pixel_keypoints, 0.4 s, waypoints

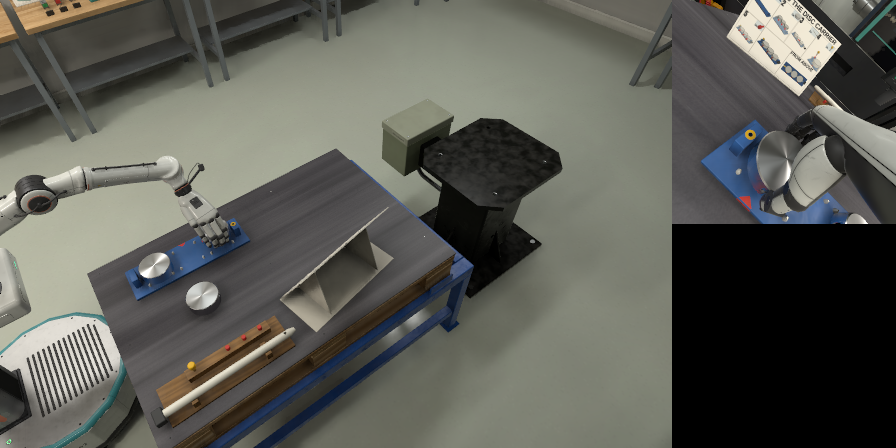R -482 28 1732, 4 66 75, 73 50 -47, 111, tips 22 2 177, 30 135 178, 5 134 178, -18 130 173, -38 127 155. Base. Camera 1543, -5 -65 -76

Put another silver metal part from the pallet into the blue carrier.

R372483509371503507388525511t501526500i499483501m501492500r500500500l499505498 B500500500
